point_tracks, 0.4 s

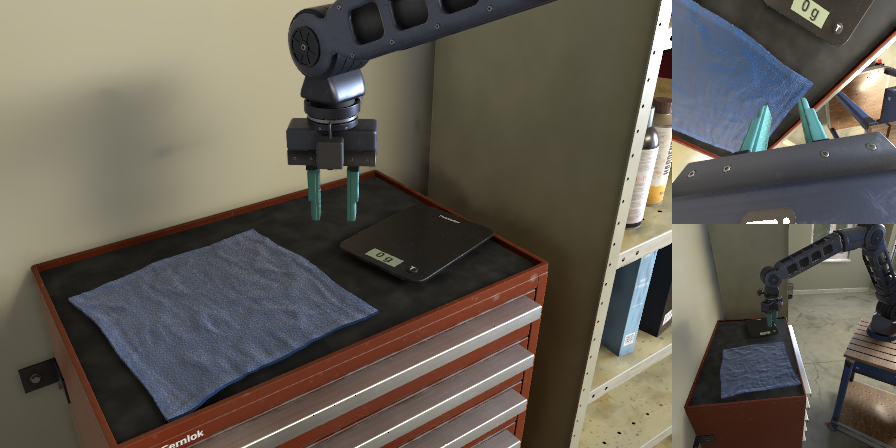R -3 -19 864, 1 89 47, 100 3 -8, 36. Camera 1496, -2 -89 -46
0: (331.5, 123.3, 0.808)
1: (312.1, 208.5, 0.866)
2: (353.8, 209.6, 0.862)

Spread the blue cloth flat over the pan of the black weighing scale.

0: (337.8, 154.0, 0.817)
1: (318.2, 236.2, 0.875)
2: (359.4, 237.6, 0.871)
